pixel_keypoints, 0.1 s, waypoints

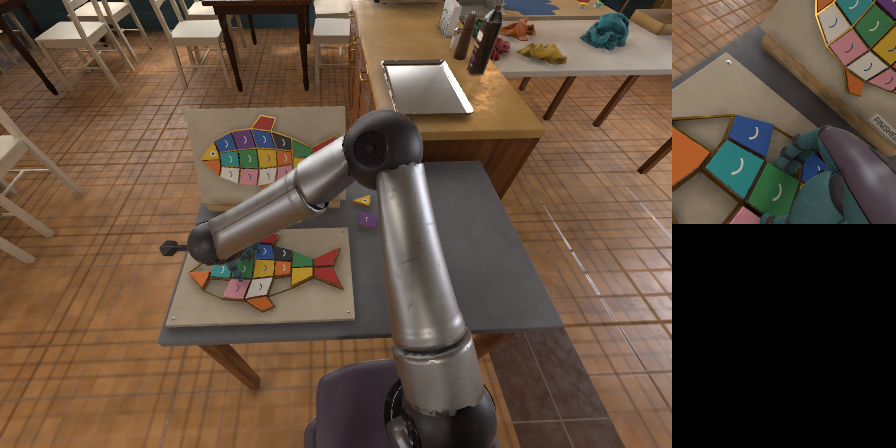R -239 106 765, 3 72 69, -4 -69 72, 50, tips 15 13 125, 24 77 126, 7 79 126, -10 42 56, -22 41 51. Base. Head -3 52. Camera 704, 0 -62 -79

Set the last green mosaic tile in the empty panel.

R392507488402576485408540493t500498500i500503500m500502500r500500506l500499506 B500500500 E499500
